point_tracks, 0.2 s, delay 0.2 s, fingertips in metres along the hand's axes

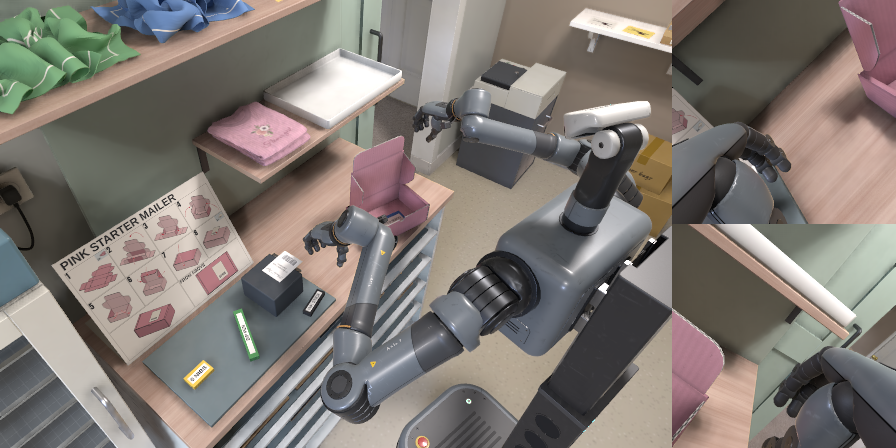R 267 -277 1466, -15 55 82, -56 -73 39, 31, tips 17 23 124, 26 70 125, 6 70 125, -15 70 121. L -16 76 1257, -2 71 70, 66 54 -52, 60, tips 17 -8 124, 27 -85 125, 6 -85 125, -16 -85 121. Base. Camera 1933, 0 -71 -71
0: (436.0, 101.4, 1.367)
1: (428.6, 137.0, 1.456)
2: (418.0, 125.9, 1.476)
3 thumb: (0.017, 0.023, 0.124)
4 index: (0.026, 0.070, 0.125)
5 middle: (0.006, 0.070, 0.125)
6 ring: (-0.015, 0.070, 0.121)
10: (329.6, 219.4, 1.173)
11: (339.2, 261.3, 1.236)
12: (319.1, 243.7, 1.278)
13 thumb: (0.017, -0.008, 0.124)
14 index: (0.027, -0.085, 0.125)
15 middle: (0.006, -0.085, 0.125)
16 ring: (-0.016, -0.085, 0.121)
base: (0.000, 0.000, 0.000)

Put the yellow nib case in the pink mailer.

0: (436.0, 101.4, 1.367)
1: (428.6, 137.0, 1.455)
2: (418.0, 126.0, 1.475)
4 index: (0.026, 0.071, 0.125)
10: (296.0, 239.8, 1.124)
11: (308.2, 282.2, 1.188)
12: (287.1, 264.0, 1.228)
